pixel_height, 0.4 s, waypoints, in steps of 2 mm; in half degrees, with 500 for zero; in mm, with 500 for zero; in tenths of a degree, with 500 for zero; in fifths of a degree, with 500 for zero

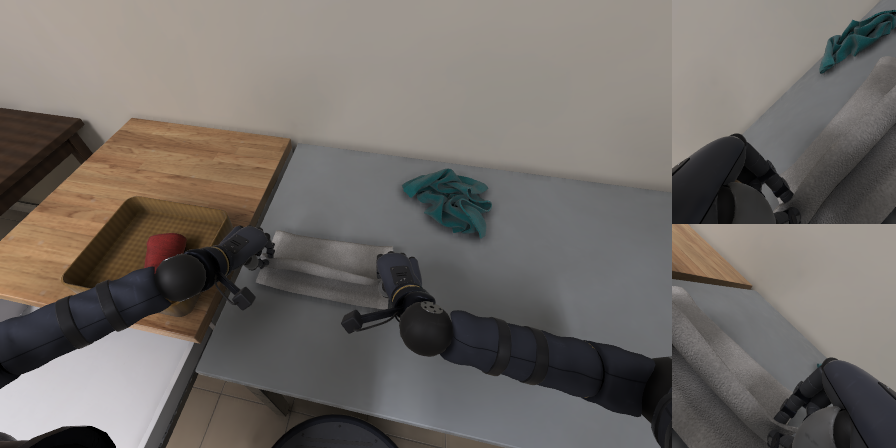R 96 590 312, -3 95 31, -9 -31 95, 0, tips 15 38 123, 16 56 124, 7 45 63, -10 43 56, -22 42 51. L -151 589 367, 15 95 27, -47 31 -83, 0, tips 15 -36 124, 17 -53 125, 7 -45 63, -10 -43 56, -22 -42 51. Base. Head 4 52. Camera 1447, 0 79 62, 100 0 0

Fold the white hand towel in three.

R379290418497499499500t501513495i502487495m500500500r500500500l501499501 L266267418496501502500t502484495i503516493m500500500r500500500l501501500 B500500500 E500499
